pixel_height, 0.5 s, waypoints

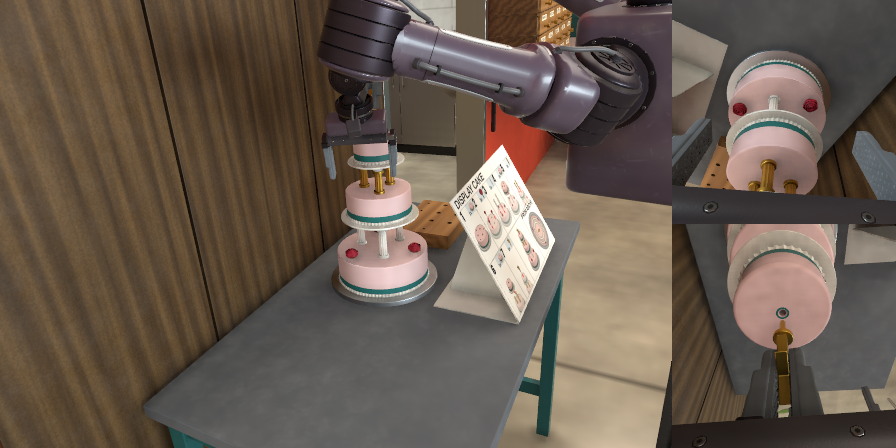R 56 248 1202, -13 97 -22, 88 1 -47, 8. L 20 339 1013, 4 97 26, -99 0 15, 110. Base. Camera 696, -4 40 91, 100 10 0

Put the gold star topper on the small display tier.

R372104443500500500492 L362169357500500500500 B500500500
